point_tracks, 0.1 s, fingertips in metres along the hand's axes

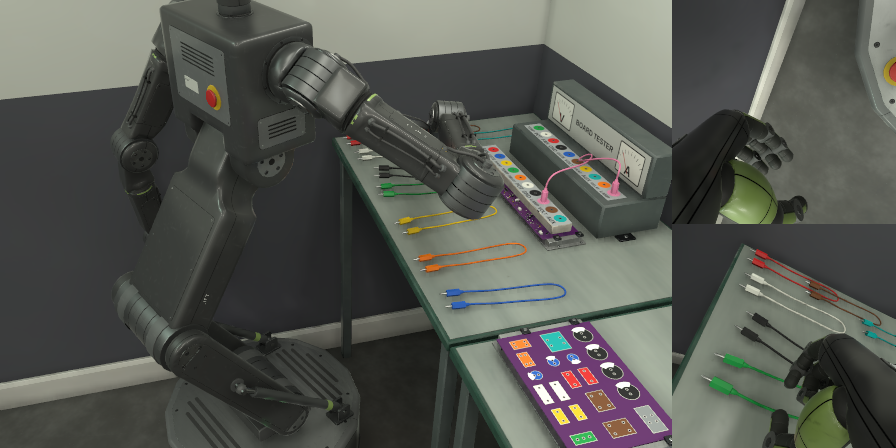R 187 -116 1624, -14 83 53, -1 -54 84, 12, tips 17 27 106, 17 66 108, 6 43 75, -10 40 66, -21 39 59. L -512 245 1859, -32 92 -20, 5 -20 -98, 36, tips 15 -21 124, 21 -72 126, 4 -73 125, -12 -73 122, -27 -75 109. Base. Camera 1668, -1 -83 -55
0: (425.7, 126.9, 1.560)
1: (415.6, 176.9, 1.610)
2: (414.2, 170.2, 1.637)
3 thumb: (0.017, 0.027, 0.106)
4 index: (0.017, 0.066, 0.108)
5 middle: (0.006, 0.043, 0.075)
6 ring: (-0.010, 0.040, 0.066)
7 little: (-0.021, 0.039, 0.059)
10: (160.5, 272.3, 1.883)
11: (141.3, 313.7, 1.832)
12: (145.9, 315.1, 1.886)
13 thumb: (0.015, -0.021, 0.124)
14 index: (0.021, -0.072, 0.126)
15 middle: (0.004, -0.073, 0.125)
16 ring: (-0.012, -0.073, 0.122)
17 little: (-0.027, -0.075, 0.109)
base: (0.000, 0.000, 0.000)

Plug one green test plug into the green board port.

0: (421.5, 134.8, 1.581)
1: (407.1, 183.0, 1.631)
2: (405.5, 176.1, 1.658)
5 middle: (0.006, 0.044, 0.075)
6 ring: (-0.010, 0.040, 0.065)
10: (160.5, 272.3, 1.883)
11: (141.3, 313.7, 1.831)
12: (145.9, 315.1, 1.887)
13 thumb: (0.015, -0.021, 0.125)
17 little: (-0.027, -0.076, 0.110)
